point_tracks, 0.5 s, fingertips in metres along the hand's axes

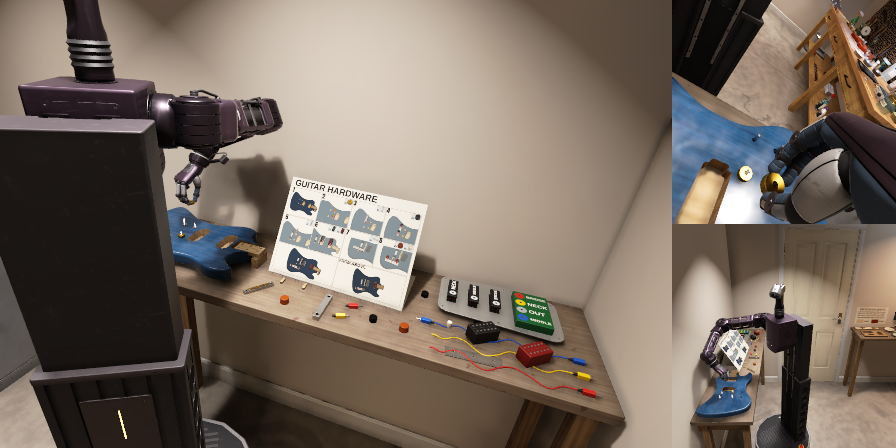R -463 -76 1200, -7 90 43, -57 32 -76, 14, tips 13 25 104, 20 52 105, 5 51 105, -8 36 47, -18 35 43. Base. Camera 657, 7 -90 -44
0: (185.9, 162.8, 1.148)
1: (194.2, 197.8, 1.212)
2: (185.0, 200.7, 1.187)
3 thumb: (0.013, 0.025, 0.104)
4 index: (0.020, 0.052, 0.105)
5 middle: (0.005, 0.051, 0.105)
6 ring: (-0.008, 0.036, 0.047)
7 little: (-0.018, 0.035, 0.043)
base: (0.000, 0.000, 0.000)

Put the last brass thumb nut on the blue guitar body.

0: (189.1, 174.0, 1.195)
1: (195.4, 207.6, 1.256)
2: (190.2, 209.4, 1.240)
3 thumb: (0.014, 0.034, 0.102)
4 index: (0.019, 0.047, 0.103)
5 middle: (0.005, 0.047, 0.104)
6 ring: (-0.009, 0.036, 0.047)
7 little: (-0.018, 0.034, 0.044)
